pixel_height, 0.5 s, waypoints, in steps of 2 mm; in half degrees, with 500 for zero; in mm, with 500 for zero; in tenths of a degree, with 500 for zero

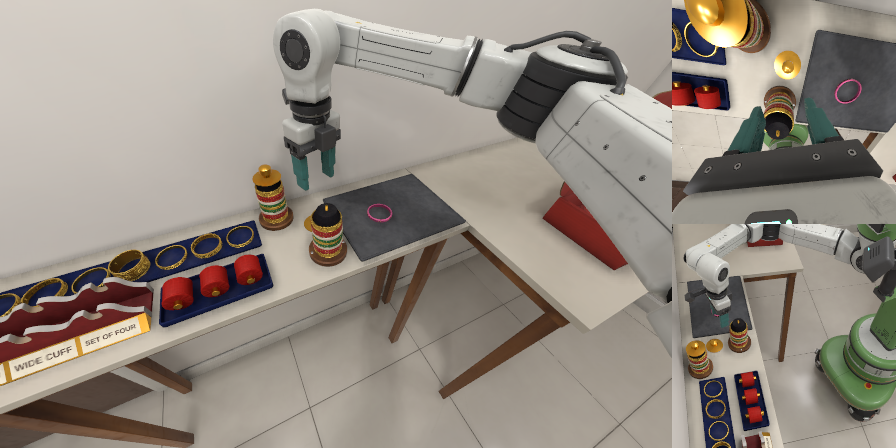R -42 300 431, 0 100 0, 74 0 68, 56. Base. Camera 1376, 0 72 70, 100 0 0

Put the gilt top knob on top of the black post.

R313195498500523500496 B500500500
